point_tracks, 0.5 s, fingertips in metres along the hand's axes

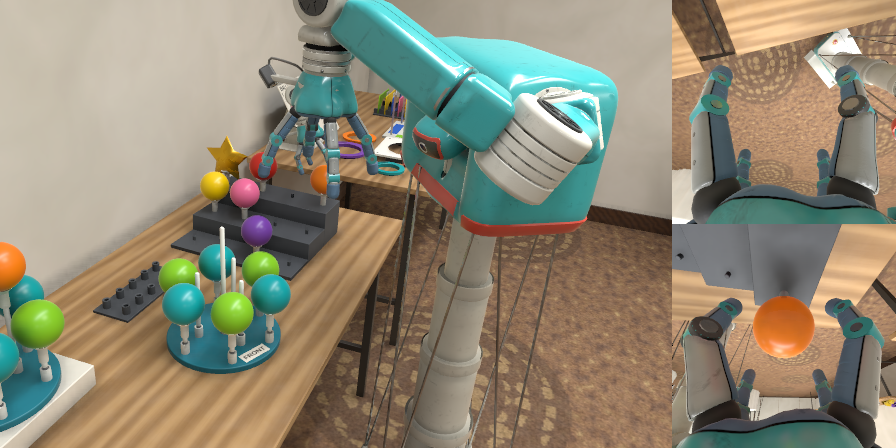R -49 -181 1805, 30 90 32, 83 -41 38, 112, tips 0 -63 123, 62 0 123, 0 63 123, -63 0 123. L -22 -73 796, -7 90 43, -25 -43 87, 126, tips 0 73 123, 73 0 123, 0 -73 123, -73 0 123. Base. Camera 1602, 7 -90 -43
0: (305.8, 124.0, 1.766)
1: (299.7, 170.6, 1.779)
2: (336.7, 154.1, 1.830)
3 thumb: (0.000, -0.063, 0.123)
4 index: (0.062, 0.000, 0.123)
5 middle: (0.000, 0.063, 0.123)
6 ring: (-0.063, 0.000, 0.123)
10: (324.5, 75.6, 0.744)
11: (307.1, 148.9, 0.859)
12: (332.2, 188.6, 0.732)
13 thumb: (0.000, 0.073, 0.123)
14 index: (0.073, 0.000, 0.123)
15 middle: (0.000, -0.073, 0.123)
16 ring: (-0.073, 0.000, 0.123)
base: (0.000, 0.000, 0.000)

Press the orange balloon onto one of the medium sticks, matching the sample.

0: (309.7, 134.2, 1.776)
1: (305.2, 179.7, 1.791)
2: (338.7, 164.5, 1.838)
3 thumb: (0.000, -0.057, 0.123)
4 index: (0.057, 0.000, 0.123)
5 middle: (0.000, 0.058, 0.123)
6 ring: (-0.059, 0.000, 0.123)
10: (324.5, 75.5, 0.744)
11: (307.2, 148.9, 0.859)
12: (332.2, 188.5, 0.732)
